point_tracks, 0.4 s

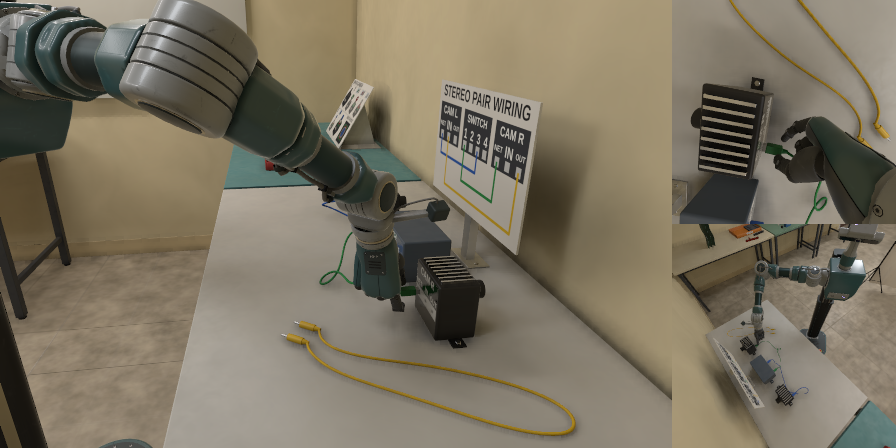R 111 102 822, 33 23 92, -10 97 -21, 3, tips 20 47 122, 21 88 125, 5 40 64, -10 37 59, -21 38 54. Base. Camera 463, 0 -93 -37
0: (381.6, 271.1, 0.712)
1: (398.0, 274.1, 0.824)
2: (397.0, 286.9, 0.819)
3: (0.020, 0.047, 0.122)
4: (0.021, 0.088, 0.125)
5: (0.005, 0.040, 0.064)
6: (-0.010, 0.037, 0.059)
7: (-0.021, 0.038, 0.054)
base: (0.000, 0.000, 0.000)

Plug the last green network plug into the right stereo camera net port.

0: (373.8, 254.0, 0.729)
1: (394.2, 275.4, 0.831)
2: (394.1, 287.3, 0.821)
4: (0.022, 0.088, 0.125)
7: (-0.020, 0.037, 0.055)
